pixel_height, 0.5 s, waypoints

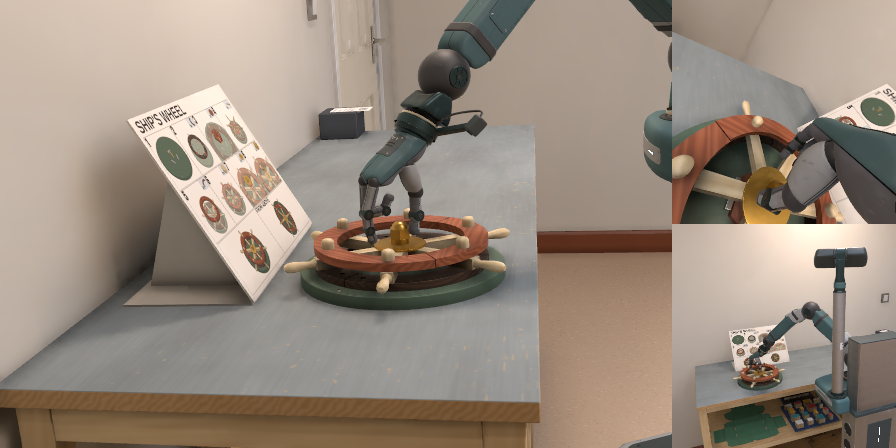R 54 342 1255, 0 100 0, -88 0 -47, 35, tips 18 10 125, 15 78 126, 7 43 74. Base. Camera 417, -2 25 97, 100 7 0

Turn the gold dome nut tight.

R374231075500503500490t497510499i500500500m500500500 B500500501
